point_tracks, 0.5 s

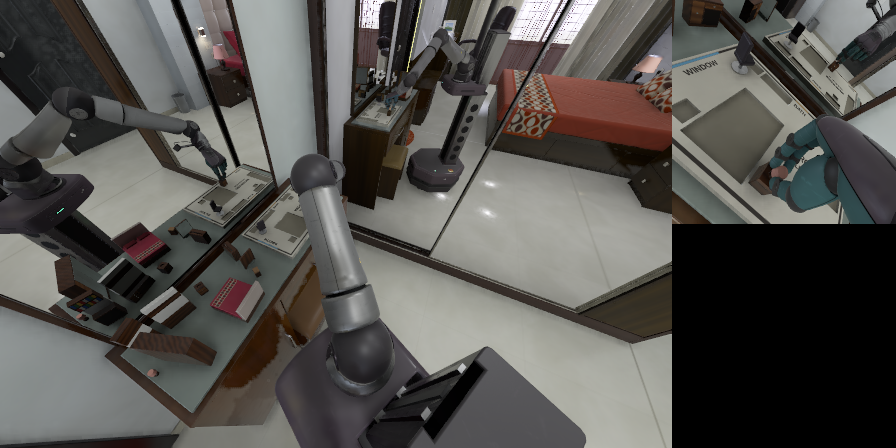R -119 -70 985, -1 66 75, -96 -21 17, 8, tips 15 32 124, 24 54 125, 6 57 125, -10 43 56, -22 42 51. Base. Head -38 48. Camera 775, 0 -66 -75
0: (305.5, 185.6, 0.895)
1: (310.9, 207.7, 0.983)
2: (304.9, 206.4, 0.988)
3: (0.015, 0.032, 0.124)
4: (0.024, 0.054, 0.125)
5: (0.006, 0.057, 0.125)
6: (-0.010, 0.043, 0.056)
7: (-0.022, 0.042, 0.051)
base: (0.000, 0.000, 0.000)
head: (-0.657, 0.843)

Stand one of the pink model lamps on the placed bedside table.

0: (305.4, 185.8, 0.896)
1: (311.6, 208.0, 0.983)
2: (304.0, 206.4, 0.989)
3: (0.015, 0.027, 0.125)
4: (0.024, 0.059, 0.126)
5: (0.006, 0.061, 0.126)
7: (-0.021, 0.042, 0.051)
head: (-0.655, 0.843)
